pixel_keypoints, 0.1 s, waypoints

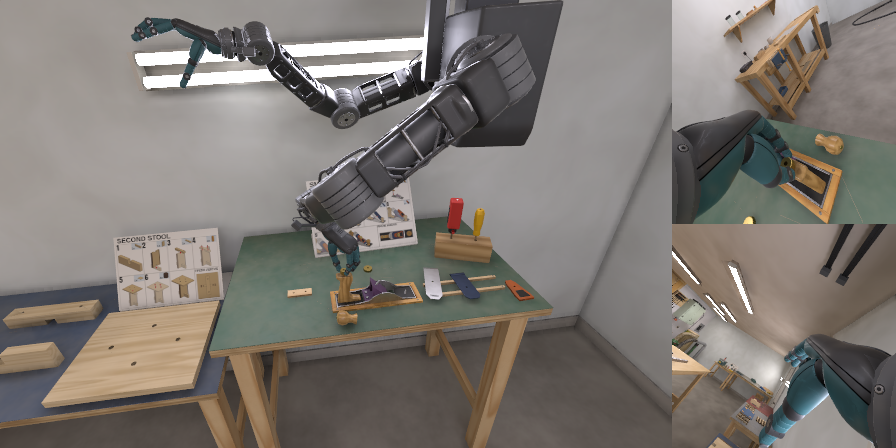R -392 -367 686, -74 67 5, -58 -61 -54, 96, tips 15 -12 123, 21 106 124, 4 106 125, -13 107 122. L 23 135 913, 6 88 47, -85 -19 48, 13, tips 14 -31 125, 21 -60 126, 4 -59 125, -12 -53 122. Base. Camera 680, -5 -88 -47

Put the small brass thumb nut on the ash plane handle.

R365200500348289500303219499t500500500i500500500m500500500r500500500 L503513499501563498511566502t500501500i499499500m500499500r500500500 B500500500
